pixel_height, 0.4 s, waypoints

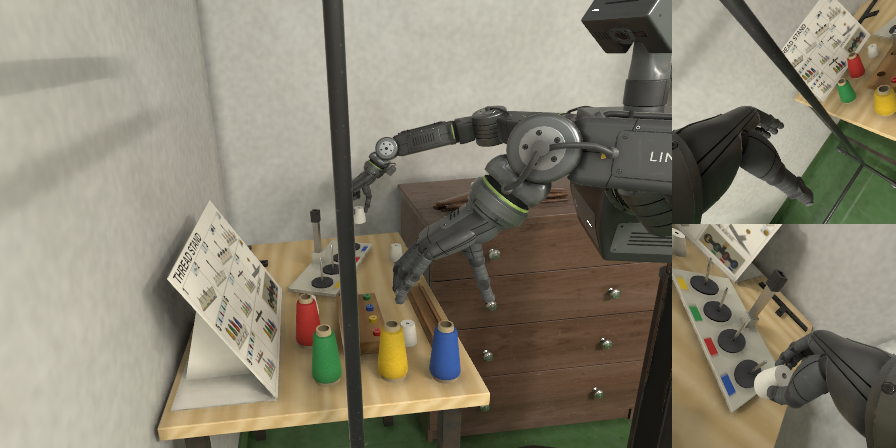R 40 477 1380, 0 100 0, -99 0 -12, 25, tips 13 19 104, 20 56 105, 6 57 105, -8 34 50, -18 33 45. L 114 288 515, 0 100 0, 97 0 -24, 81, tips 13 10 103, 18 -89 104, 3 -90 105, -11 -90 102, -24 -88 86. Base. Camera 605, -2 35 94, 100 6 0

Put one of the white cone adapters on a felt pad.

R348209136500504501486t501508499i500497499m500496498r500502498l500502499 L444290317500500500500 B500500500
